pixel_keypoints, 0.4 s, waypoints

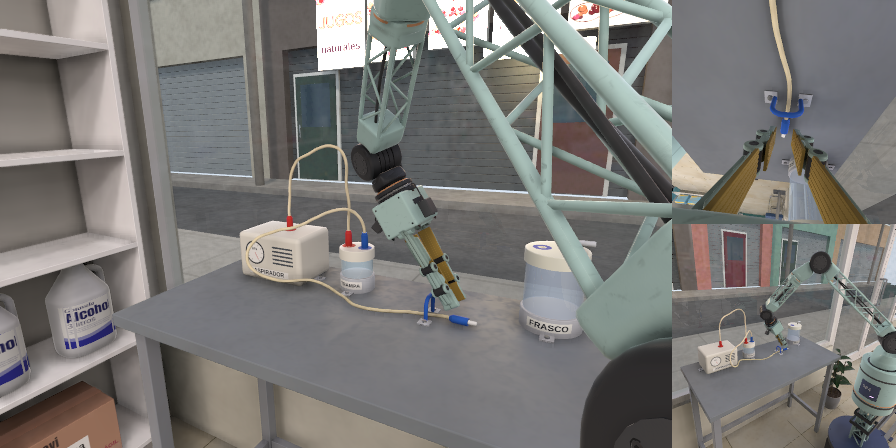R 246 151 897, 47 88 -9, 55 -21 81, 32. Base. Camera 435, -3 -97 -24

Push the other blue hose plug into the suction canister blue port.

R587555508613635504621621504 B500500500
